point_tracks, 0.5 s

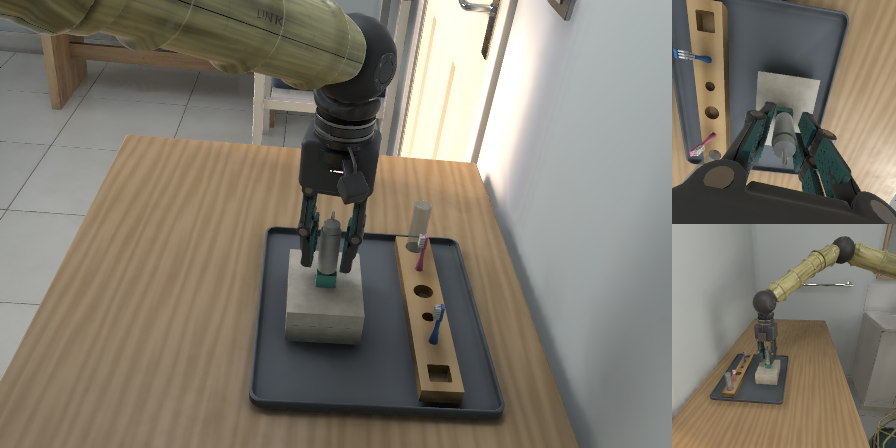R -8 25 801, -10 82 57, -99 -16 5, 33. Base. Camera 582, 10 -82 -57
0: (339.6, 155.5, 0.732)
1: (350.7, 247.9, 0.799)
2: (306.4, 240.7, 0.802)
base: (0.000, 0.000, 0.000)

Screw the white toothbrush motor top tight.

0: (339.9, 156.0, 0.733)
1: (344.4, 245.6, 0.803)
2: (312.4, 243.5, 0.799)
